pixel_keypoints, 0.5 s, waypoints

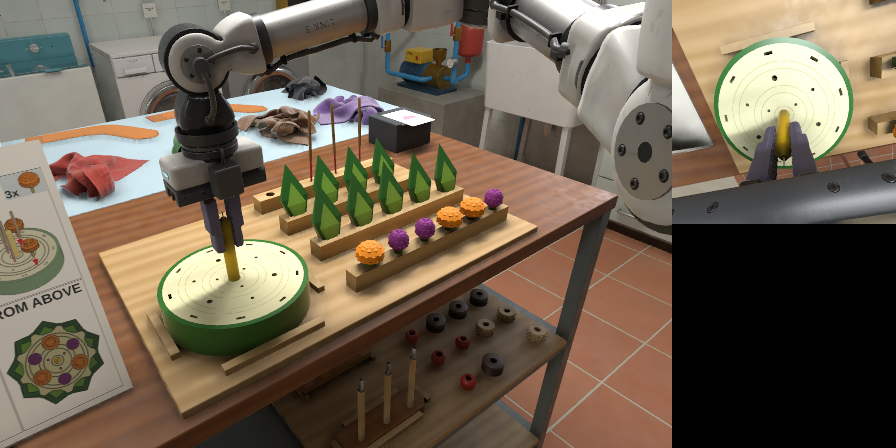R -141 19 608, 4 87 50, 81 -32 49, 15. Base. Camera 1273, -3 -87 -50

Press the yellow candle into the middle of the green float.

R375396505373535499408516511 B499500500
